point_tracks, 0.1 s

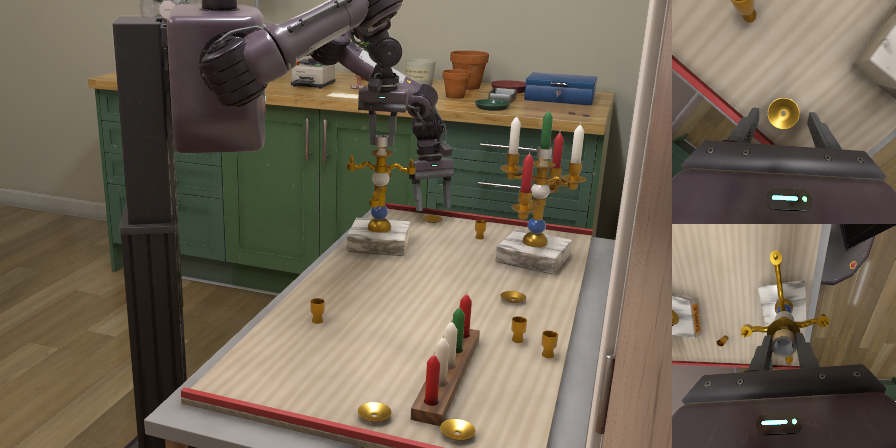R 109 -199 1862, -1 94 35, -98 -9 20, 33. L 260 -50 2098, 8 99 10, -95 10 -29, 70. Base. Camera 729, 1 -94 -34
0: (382.8, 88.6, 1.820)
1: (392.3, 139.8, 1.856)
2: (370.2, 138.4, 1.867)
10: (429.4, 159.3, 2.087)
11: (416.7, 205.8, 2.085)
12: (447.6, 202.6, 2.111)
base: (0.000, 0.000, 0.000)

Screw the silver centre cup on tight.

0: (383.1, 88.3, 1.820)
1: (389.0, 140.3, 1.849)
2: (374.1, 137.4, 1.874)
10: (429.4, 159.4, 2.086)
11: (416.6, 205.9, 2.085)
12: (447.6, 202.8, 2.111)
